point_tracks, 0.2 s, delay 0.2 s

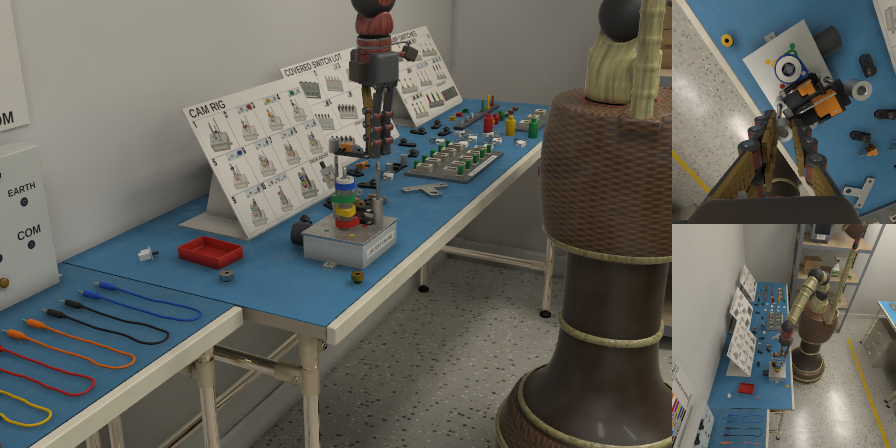R 75 -153 1523, 3 93 36, -54 -29 79, 17. Base. Camera 615, -2 -93 -35
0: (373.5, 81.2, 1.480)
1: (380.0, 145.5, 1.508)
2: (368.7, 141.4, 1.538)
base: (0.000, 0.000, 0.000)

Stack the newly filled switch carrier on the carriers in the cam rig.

0: (374.5, 81.7, 1.475)
1: (379.8, 145.8, 1.506)
2: (370.9, 142.7, 1.529)
